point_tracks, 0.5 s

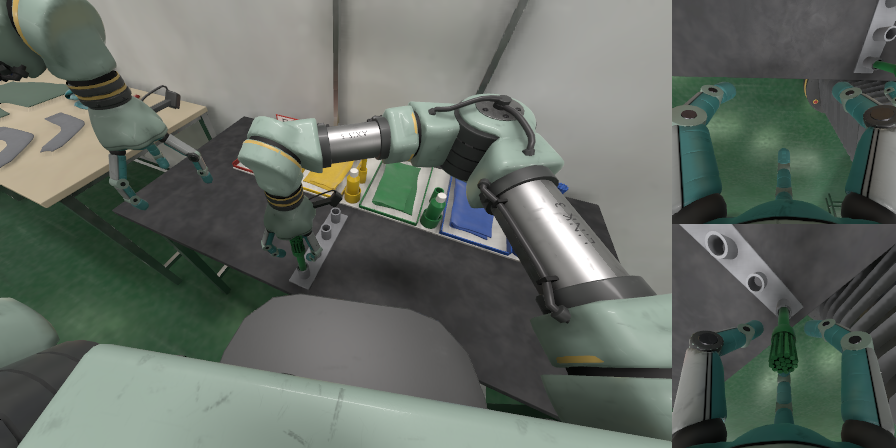R -84 50 490, -1 61 79, -13 78 -61, 54, tips 0 -35 147, 30 17 147, -30 18 147. L -324 -87 440, 0 61 79, 99 -10 8, 117, tips 0 67 147, 58 -33 147, -58 -33 147. Base. Head 8 52. Camera 1385, 0 -61 -79
0: (287.9, 209.4, 0.395)
1: (300.5, 232.1, 0.512)
2: (292.5, 260.6, 0.467)
3: (0.000, -0.035, 0.147)
4: (0.030, 0.017, 0.147)
5: (-0.030, 0.018, 0.147)
10: (124.0, 119.1, 0.344)
11: (205.9, 175.9, 0.445)
12: (132.5, 181.7, 0.434)
13: (0.000, 0.067, 0.147)
14: (0.058, -0.033, 0.147)
15: (-0.058, -0.033, 0.147)
base: (0.000, 0.000, 0.000)
head: (0.141, 0.908)

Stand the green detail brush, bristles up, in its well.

0: (291.4, 222.9, 0.426)
1: (301.8, 243.9, 0.538)
2: (295.9, 266.1, 0.502)
3: (0.000, -0.028, 0.145)
4: (0.020, 0.012, 0.144)
5: (-0.021, 0.012, 0.144)
10: (124.1, 119.1, 0.344)
11: (206.1, 175.9, 0.445)
12: (132.5, 181.7, 0.434)
14: (0.058, -0.034, 0.147)
15: (-0.058, -0.034, 0.147)
base: (0.000, 0.000, 0.001)
